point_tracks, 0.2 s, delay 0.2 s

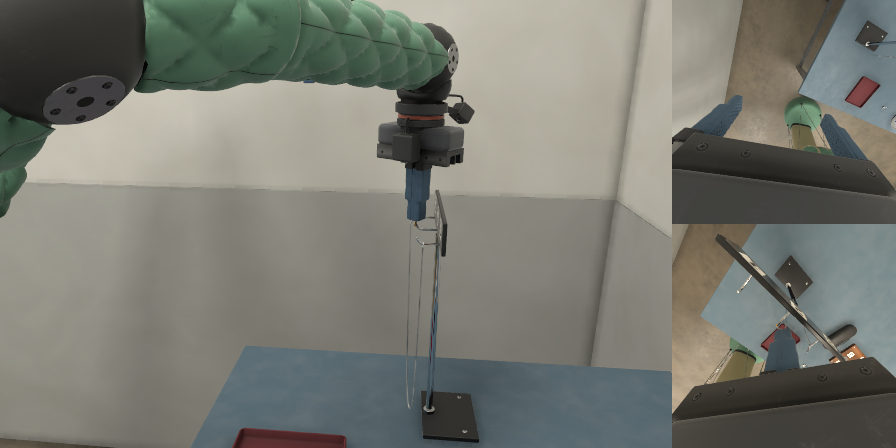R 114 -18 810, 0 96 29, 77 19 -61, 0. L -53 -288 1108, -1 96 29, 6 29 -96, 110. Camera 558, 0 -96 -29
0: (419.5, 124.9, 0.775)
1: (409.5, 208.9, 0.816)
2: (421.7, 211.4, 0.804)
10: (307.0, 8.3, 1.074)
11: (308.1, 75.7, 1.046)
12: (307.0, 73.1, 1.170)

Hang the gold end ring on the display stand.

0: (423.2, 126.9, 0.773)
1: (413.0, 211.0, 0.814)
2: (425.2, 213.5, 0.802)
10: (307.0, 8.4, 1.074)
11: (308.2, 75.8, 1.046)
12: (307.1, 73.1, 1.171)
